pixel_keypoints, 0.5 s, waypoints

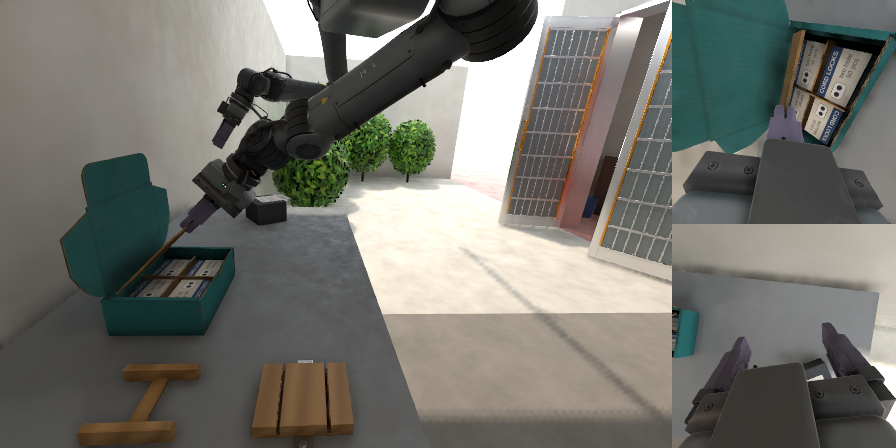R -364 -254 970, -53 85 8, -37 -31 87, 94. L -269 -2 581, -74 65 18, 67 69 28, 2. Base. Camera 362, 5 -95 -32

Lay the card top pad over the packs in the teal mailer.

R402326500 L404456517368529519352510513 B500500500
